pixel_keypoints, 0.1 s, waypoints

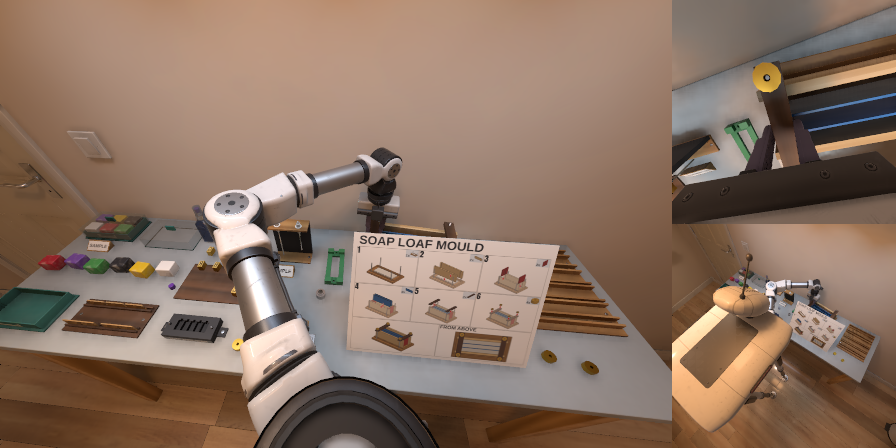R 118 17 727, 0 73 69, 98 13 -13, 27. Base. Camera 1487, 0 -73 -68

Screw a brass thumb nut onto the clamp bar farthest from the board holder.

R543464488534510486540511492 B500500500
